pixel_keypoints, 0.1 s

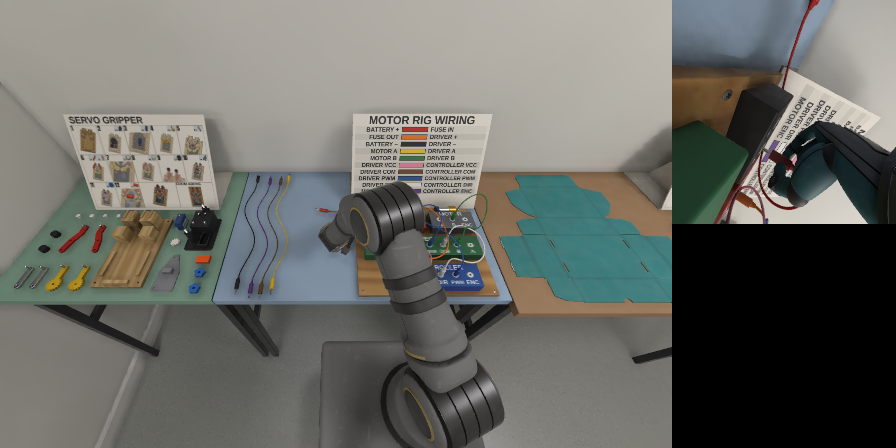R 149 -32 825, 93 7 35, -16 -80 58, 0, tips 16 32 90, 15 50 91, 5 38 53. Base. Head 0 52. Camera 703, 0 -62 -79

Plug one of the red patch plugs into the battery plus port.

R512478501549486504547481498t501507496i501492496m500500500 B500500500
